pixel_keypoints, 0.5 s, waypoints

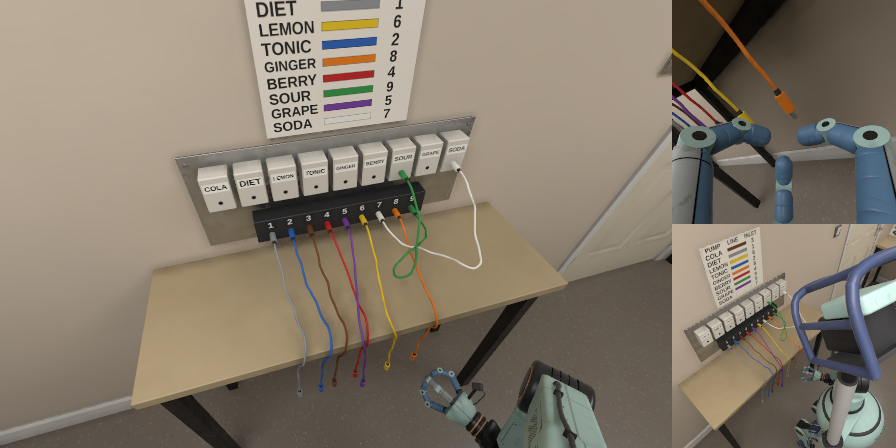R 272 459 940, -67 -51 54, 32 45 83, 30, tips 0 -23 133, 20 11 133, -20 11 133. Base. Camera 1515, 0 -72 -69

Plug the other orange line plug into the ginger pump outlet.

R616749498580700495583702502i499501499m500500500 B500500500
